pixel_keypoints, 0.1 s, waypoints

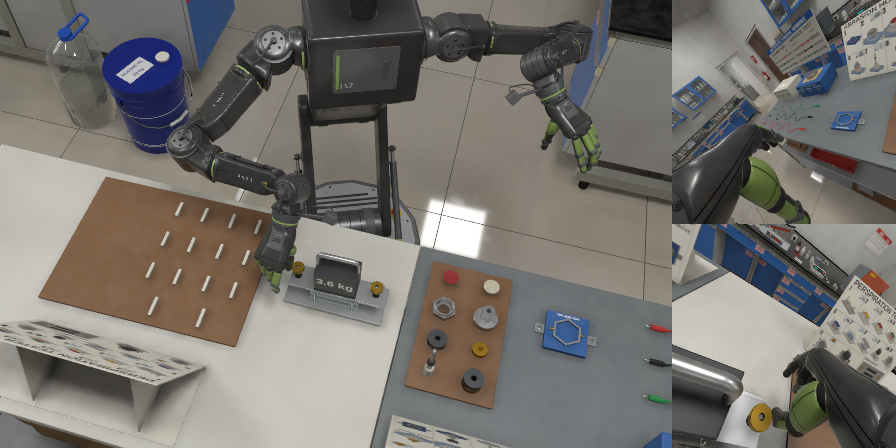R -119 121 1610, 4 59 81, -44 74 -51, 28, tips 12 21 124, 15 84 125, 6 44 74, -10 40 66, -22 39 60. L 528 -156 1610, 14 71 69, -60 -49 63, 96, tips 15 12 123, 21 -106 124, 4 -106 125, -13 -107 122, -28 -104 102. Base. Camera 1510, 2 -56 -83

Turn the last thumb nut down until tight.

R449533502461559505448591500t501483500i500500500m500500500r500501499l500500500 L730334500706382500746414500 B500500501
